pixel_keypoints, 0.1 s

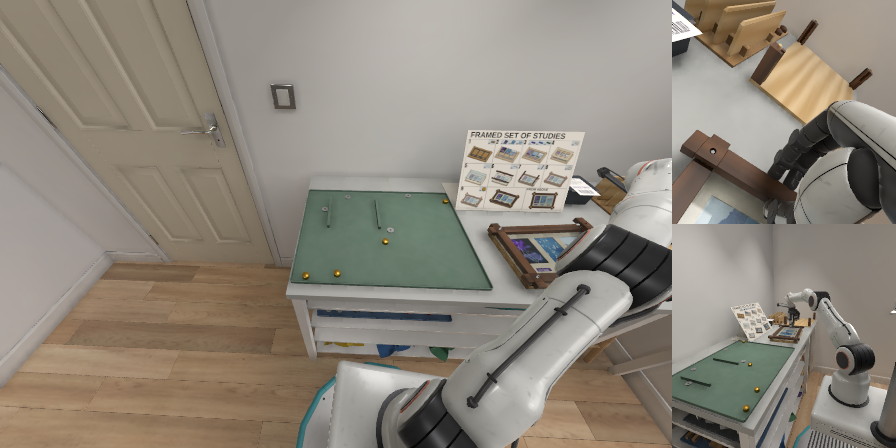R 872 59 706, 2 71 71, 100 -3 1, 20, tips 21 45 176, 34 86 178, 8 87 178, -15 61 79, -31 59 72. Base. Camera 609, 0 -71 -71

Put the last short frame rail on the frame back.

R810485500769527500777526500t504530489i497485495m499486494r500500500l501499501 B500500500
